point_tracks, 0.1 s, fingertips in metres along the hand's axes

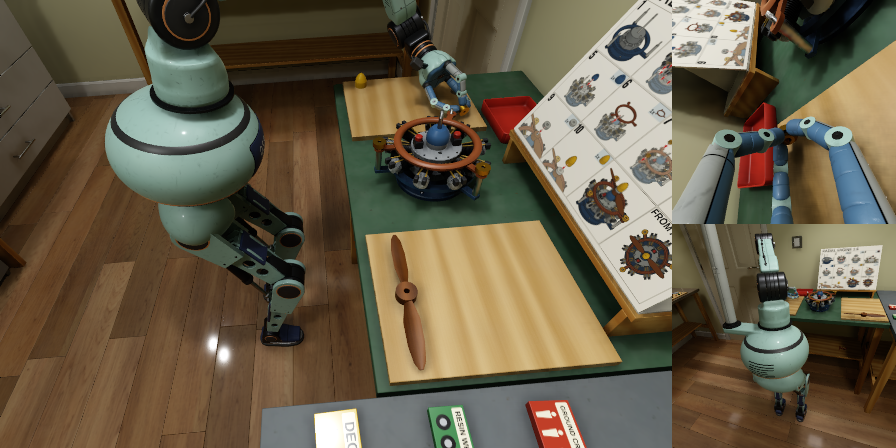R 298 -284 910, 48 84 -24, -17 36 92, 12, tips 0 -8 140, 16 2 145, -17 5 145. Base. Camera 1342, -4 -67 -74
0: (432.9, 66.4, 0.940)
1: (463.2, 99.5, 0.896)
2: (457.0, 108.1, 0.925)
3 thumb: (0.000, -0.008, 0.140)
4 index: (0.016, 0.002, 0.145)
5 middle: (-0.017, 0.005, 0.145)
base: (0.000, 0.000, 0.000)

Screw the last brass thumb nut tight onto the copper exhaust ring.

0: (432.7, 67.2, 0.941)
1: (461.9, 101.9, 0.903)
2: (458.0, 107.3, 0.921)
3 thumb: (0.000, -0.006, 0.139)
4 index: (-0.003, -0.002, 0.134)
5 middle: (0.003, -0.001, 0.134)
